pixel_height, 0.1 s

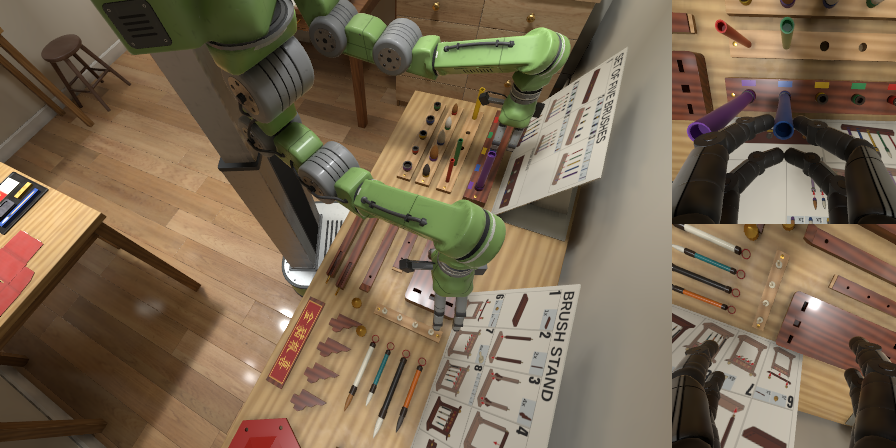R 118 688 210, 0 100 0, 7 0 100, 126, tips 18 -74 147, 18 74 147, -18 74 147, -18 -74 147. L 337 726 607, 0 100 -1, 46 1 89, 17, tips 18 16 145, 18 -17 146, -18 -7 142, -18 8 142. Base. Camera 866, -13 87 48, 99 15 0

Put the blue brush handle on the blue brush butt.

R443288178500500500500i500500500m500500500r500500500 L504140144501500499519t500511501i500490500m500484503r500515503 B500500500
